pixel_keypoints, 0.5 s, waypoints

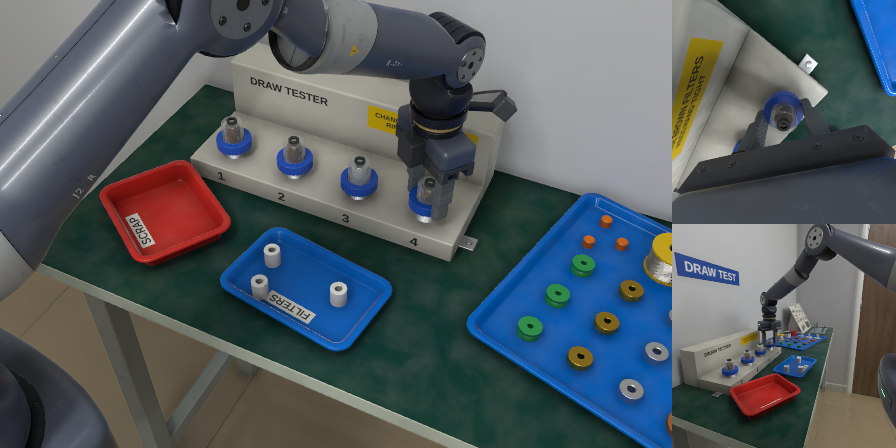R 123 -37 960, 0 70 71, 45 63 -63, 49. Base. Camera 722, 0 -70 -71

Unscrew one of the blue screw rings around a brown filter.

R599351500573430505607487495 B500500500
